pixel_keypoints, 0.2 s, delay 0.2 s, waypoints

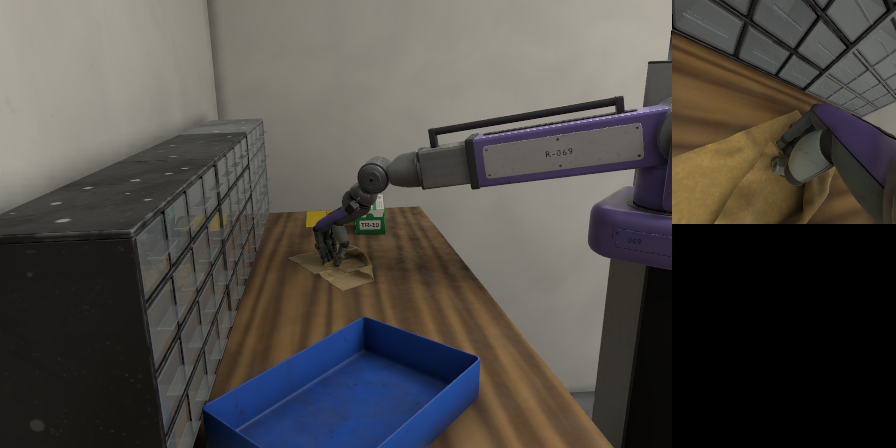R -11 83 1187, 4 96 27, -87 -10 48, 10, tips 15 34 122, 21 60 122, 4 58 123, -12 56 120, -28 62 108. Camera 423, -3 -96 -28

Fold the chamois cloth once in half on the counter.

R495476497499553501491551497t500507500i500499500m500492500r500491500l501493499
